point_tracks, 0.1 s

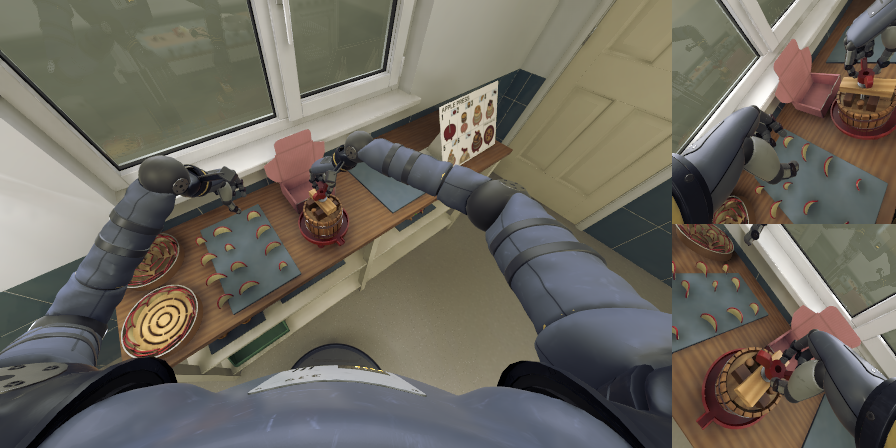R -42 -110 723, -1 57 82, -85 -43 29, 12, tips 18 28 124, 18 66 125, 6 45 63, -10 43 56, -22 42 51. L -264 -63 617, 13 56 82, -1 83 -56, 28, tips 15 -17 124, 15 -76 126, 6 -44 74, -10 -40 66, -21 -39 60. Base. Camera 752, 0 -57 -82
0: (320.3, 159.2, 0.624)
1: (326.2, 190.9, 0.718)
2: (317.9, 187.0, 0.727)
3: (0.018, 0.028, 0.124)
4: (0.018, 0.066, 0.125)
5: (0.006, 0.045, 0.063)
6: (-0.010, 0.043, 0.056)
7: (-0.022, 0.042, 0.051)
10: (214.2, 166.9, 0.519)
11: (237.0, 207.0, 0.604)
12: (241.3, 193.7, 0.631)
13: (0.015, -0.017, 0.124)
14: (0.015, -0.076, 0.126)
15: (0.006, -0.044, 0.074)
16: (-0.010, -0.040, 0.066)
17: (-0.021, -0.039, 0.060)
base: (0.000, 0.000, 0.000)

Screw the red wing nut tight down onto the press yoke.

0: (321.3, 159.5, 0.623)
1: (324.9, 191.0, 0.718)
2: (320.9, 187.4, 0.727)
3: (0.021, 0.054, 0.115)
4: (0.020, 0.039, 0.114)
6: (-0.010, 0.044, 0.056)
10: (214.4, 166.9, 0.519)
11: (237.1, 206.9, 0.604)
12: (241.4, 193.7, 0.630)
